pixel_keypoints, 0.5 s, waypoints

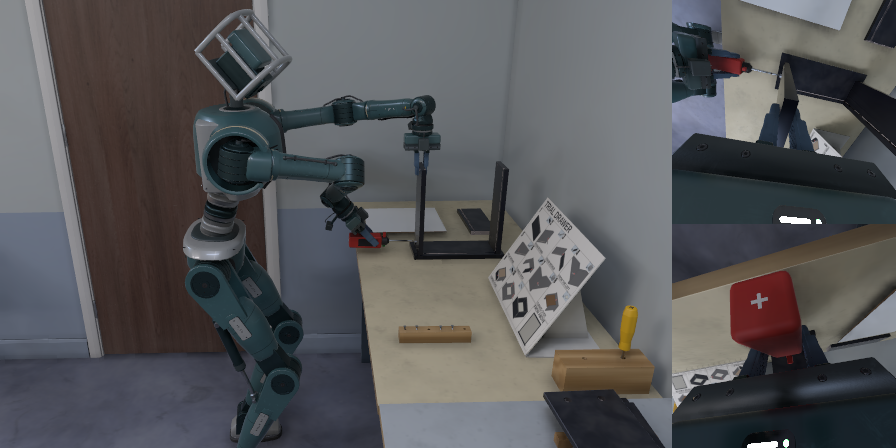R 127 52 1998, 68 68 29, -2 -37 93, 42. L 273 -170 1920, 2 94 35, 100 -2 1, 15. Base. Camera 829, -1 -93 -36

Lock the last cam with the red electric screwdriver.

R515485500539526502538517498 L584374504587429504580429504 B500500500
